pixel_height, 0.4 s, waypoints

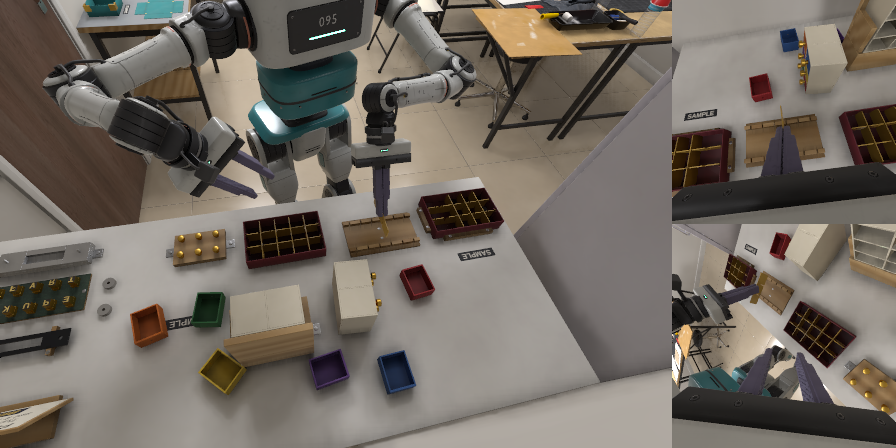R -136 522 448, 46 82 34, -66 57 -49, 44. L 142 642 474, 11 84 -53, -98 0 -20, 1. Base. Camera 744, 4 83 56, 100 -5 0

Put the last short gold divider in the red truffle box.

R258182222 L434198102500500500499 B500500500
